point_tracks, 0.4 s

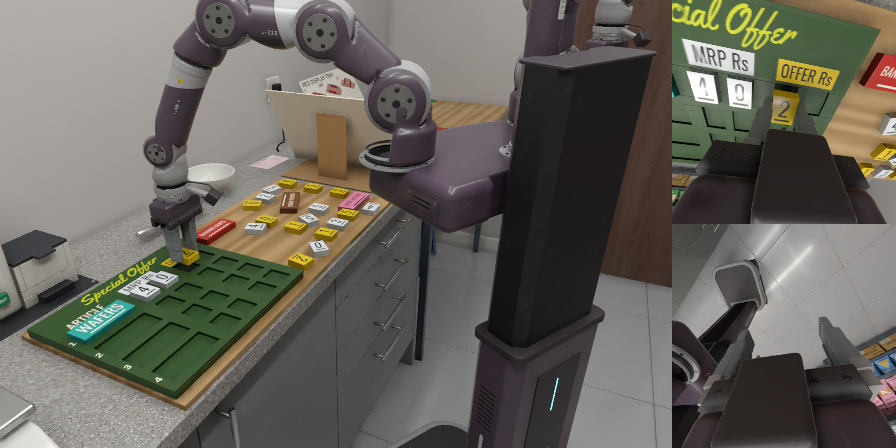R 611 -304 1204, 2 90 44, 85 -25 47, 94. L -316 56 1065, 2 89 45, 45 -41 79, 33. Base. Camera 1493, -2 -90 -44
0: (606.7, 39.6, 1.151)
1: (580.2, 96.7, 1.177)
2: (610.0, 90.4, 1.231)
10: (173.3, 196.9, 1.012)
11: (191.4, 244.2, 1.086)
12: (173.9, 255.7, 1.044)
base: (0.000, 0.000, 0.000)

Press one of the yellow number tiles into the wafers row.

0: (606.7, 39.6, 1.151)
1: (580.2, 96.7, 1.177)
2: (610.0, 90.5, 1.231)
10: (174.1, 200.3, 1.016)
11: (186.9, 250.6, 1.078)
12: (180.1, 255.2, 1.062)
